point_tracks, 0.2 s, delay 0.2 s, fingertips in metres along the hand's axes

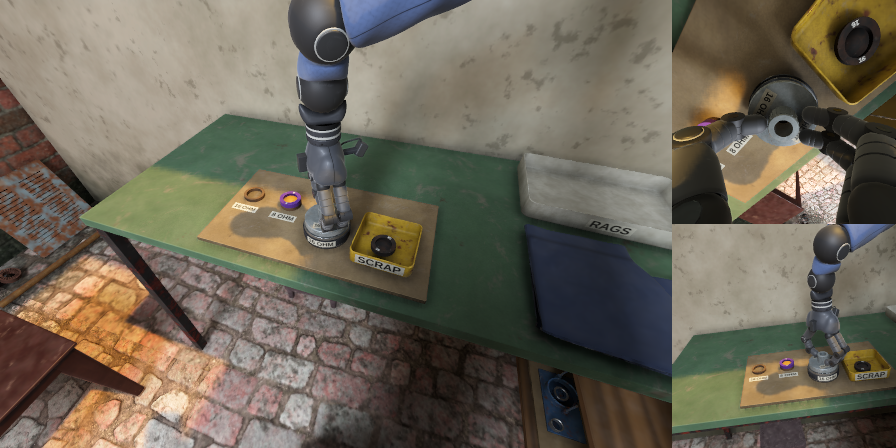R -21 -22 620, 0 71 70, 33 66 -67, 39, tips 0 -32 159, 15 30 161, -15 30 160. Camera 492, 0 -71 -71
0: (323.7, 165.5, 0.536)
1: (321.1, 204.3, 0.640)
2: (329.5, 221.9, 0.600)
3 thumb: (0.000, -0.032, 0.159)
4 index: (0.015, 0.030, 0.161)
5 middle: (-0.015, 0.030, 0.160)

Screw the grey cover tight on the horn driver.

0: (324.5, 165.5, 0.536)
1: (313.5, 209.1, 0.629)
2: (338.3, 216.9, 0.611)
4 index: (0.015, 0.030, 0.160)
